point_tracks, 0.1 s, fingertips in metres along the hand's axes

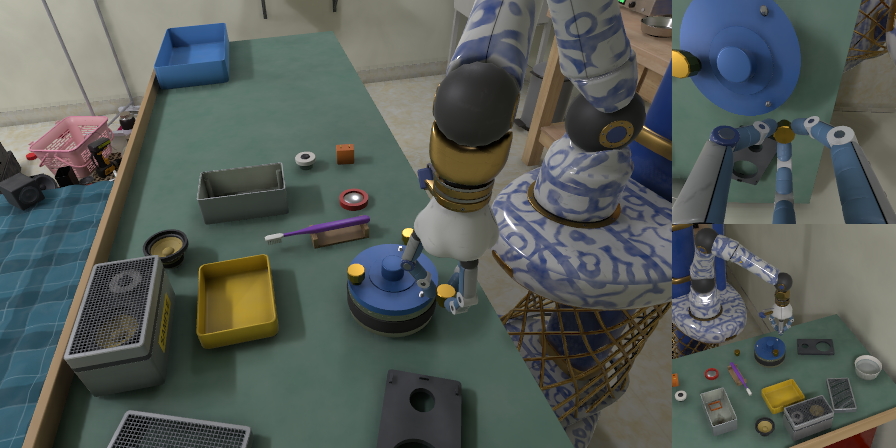R 140 85 561, 5 77 64, 95 15 -26, 19, tips 0 -17 146, 15 9 146, -15 9 146. Base. Camera 1413, -4 -76 -65
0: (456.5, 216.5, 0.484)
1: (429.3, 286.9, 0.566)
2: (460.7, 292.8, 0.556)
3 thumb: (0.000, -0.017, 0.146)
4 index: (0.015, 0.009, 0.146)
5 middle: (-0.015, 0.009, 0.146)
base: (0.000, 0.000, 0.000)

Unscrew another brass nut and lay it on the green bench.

0: (471.8, 224.0, 0.474)
1: (449.2, 293.3, 0.557)
2: (467.2, 302.4, 0.544)
3 thumb: (0.000, -0.005, 0.140)
4 index: (0.001, 0.000, 0.138)
5 middle: (0.000, 0.000, 0.138)
